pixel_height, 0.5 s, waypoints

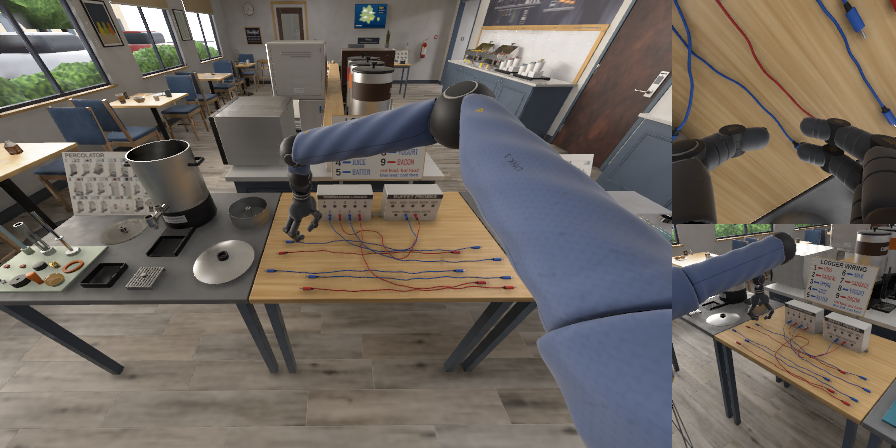R -125 629 694, -3 100 5, -71 1 -71, 30, tips 0 -27 158, 15 26 160, -15 26 160. Base. Camera 710, 0 64 77, 100 0 0

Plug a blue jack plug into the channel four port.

R281251067498423498501t500500500i500500500m500500500 B500501500
